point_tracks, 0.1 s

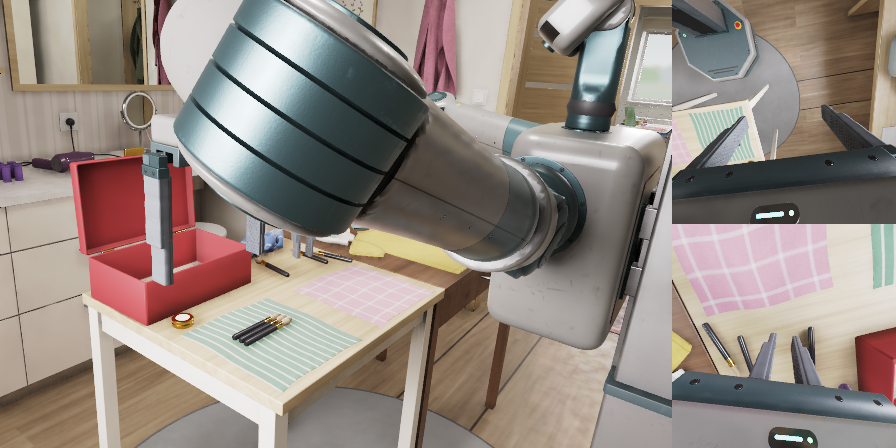R -86 73 1361, -7 95 29, -85 10 -52, 26. L -146 39 621, -7 95 30, -60 20 -78, 128. Base. Camera 534, 7 -95 -30
0: (304.2, 206.5, 1.325)
1: (309.5, 249.9, 1.373)
2: (294.0, 252.1, 1.349)
10: (212.6, 155.3, 0.586)
11: (158.5, 272.4, 0.564)
12: (256.8, 241.6, 0.679)
base: (0.000, 0.000, 0.000)

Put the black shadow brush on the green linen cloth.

0: (309.0, 201.5, 1.379)
1: (313.3, 242.9, 1.430)
2: (299.9, 246.1, 1.398)
10: (212.7, 155.4, 0.586)
11: (158.5, 272.4, 0.564)
12: (256.8, 241.7, 0.679)
